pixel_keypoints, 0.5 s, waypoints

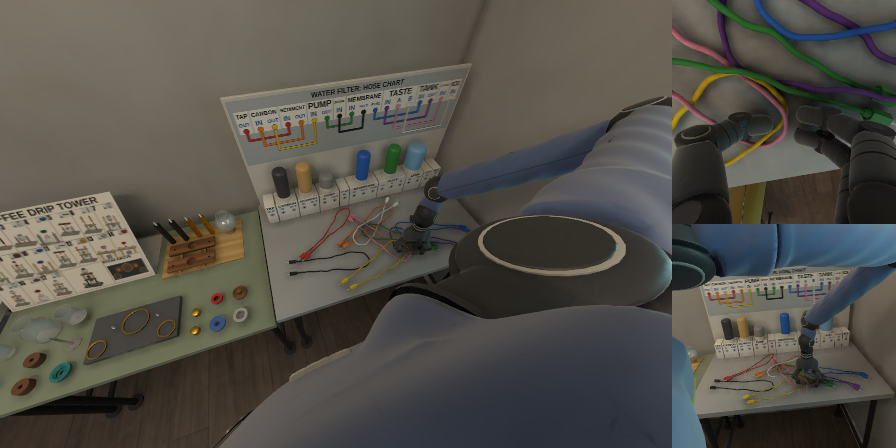R 326 121 1041, 1 62 79, 100 -1 0, 26, tips 0 -25 159, 15 23 160, -15 23 160. Base. Head -34 52. Camera 904, 0 -62 -79

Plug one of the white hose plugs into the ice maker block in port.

R578513505568536505575537505t500507500i500491500m500490500 B500500500
